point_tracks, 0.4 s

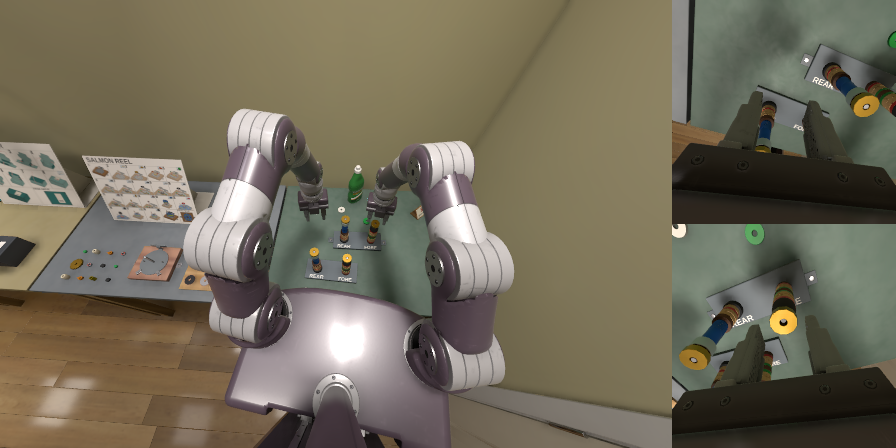R 155 -19 846, 0 51 86, 97 20 -12, 46. L -74 -29 814, 0 51 86, 99 -10 6, 46. Base. Camera 912, 0 -52 -86
0: (381.7, 198.8, 0.743)
1: (367.3, 216.3, 0.850)
2: (384.7, 219.8, 0.842)
10: (311.7, 194.3, 0.711)
11: (323.7, 214.0, 0.816)
12: (305.6, 215.8, 0.812)
base: (0.000, 0.000, 0.000)

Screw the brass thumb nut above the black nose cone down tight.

0: (380.9, 201.2, 0.755)
1: (366.7, 218.2, 0.862)
2: (383.9, 221.6, 0.855)
10: (311.7, 194.3, 0.711)
11: (323.7, 214.0, 0.816)
12: (305.5, 215.8, 0.812)
